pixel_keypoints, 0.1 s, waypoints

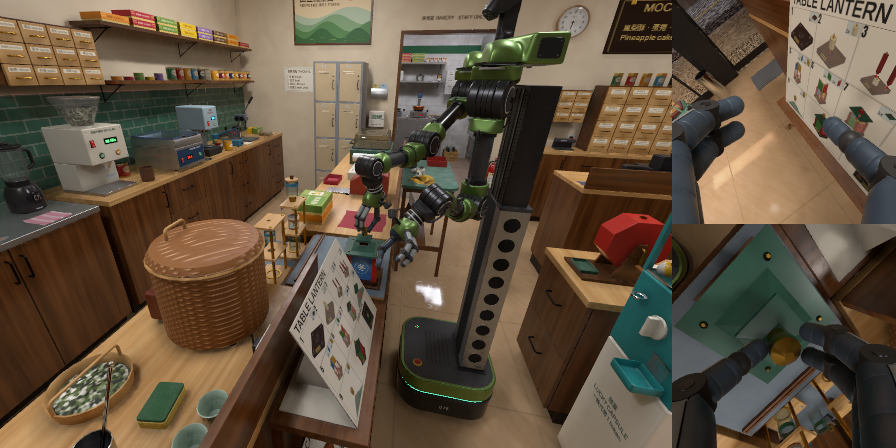R 110 18 1154, -24 94 23, -72 -1 -69, 26, tips 0 -22 145, 12 21 147, -12 21 146. L 150 101 852, -46 72 -53, -61 17 77, 65, tips 0 41 145, 12 -40 146, -12 -40 146. Base. Camera 1611, 1 -91 -42

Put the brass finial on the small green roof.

R528457509527505501529507499t500501501i500500500m500500500 L568506499543555495564551503t500500500i500500500m500500500 B500501500
